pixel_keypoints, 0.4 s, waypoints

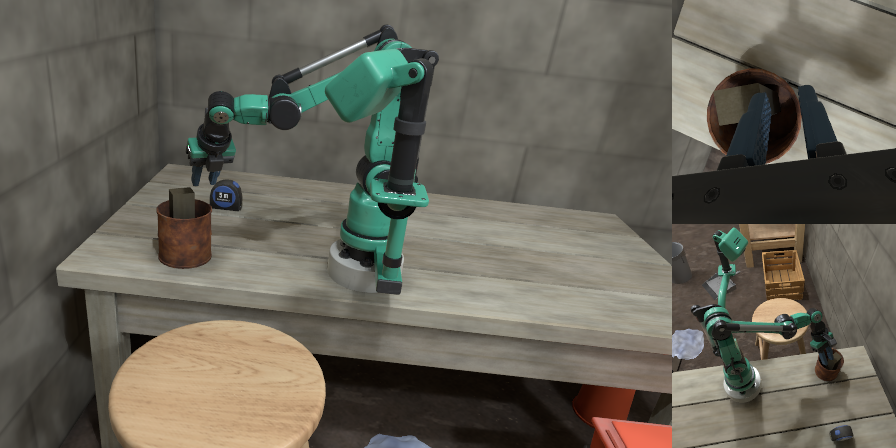R -244 -85 984, -34 57 75, 87 -12 48, 21. Camera 510, 10 -90 -41

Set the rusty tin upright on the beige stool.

R381356511360432503382430503
